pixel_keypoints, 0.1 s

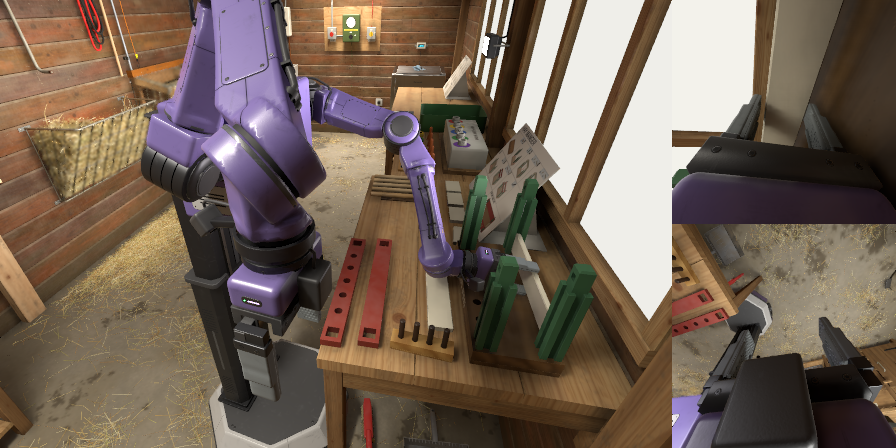R -50 130 380, 2 85 53, -34 50 -80, 94. L 446 128 829, 97 21 -10, -13 83 55, 62. Base. Camera 638, -2 -85 -53

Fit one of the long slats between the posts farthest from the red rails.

R441544501 L621549496666585495679550498 B500500500
